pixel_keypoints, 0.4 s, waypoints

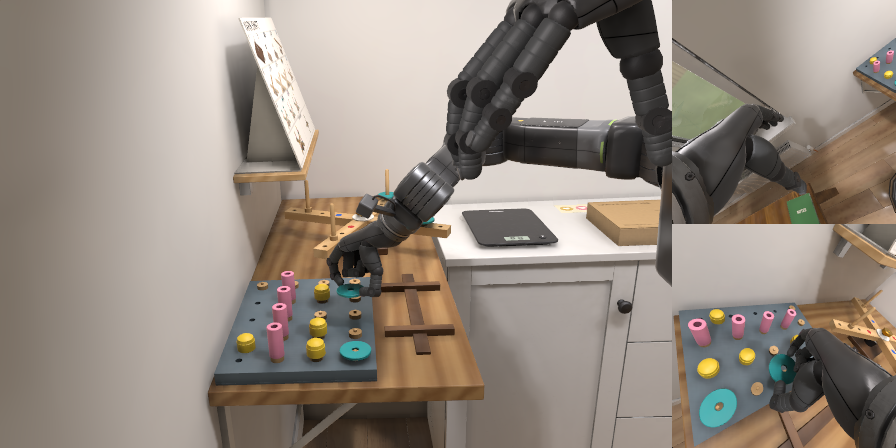R 27 118 965, -14 97 17, -67 -22 71, 27, tips 16 19 107, 16 77 108, 6 44 66, -10 41 58, -21 40 53. L 140 -46 350, 5 94 34, 100 -2 -10, 96, tips 15 12 123, 21 -106 124, 4 -106 125, -13 -107 122, -28 -104 102. Base. Camera 526, -5 -94 -34

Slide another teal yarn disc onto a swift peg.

R518442574512541581501533571t500506498i501493498m500500498r499501498l500501499 L742104504822382503629390503 B500500500
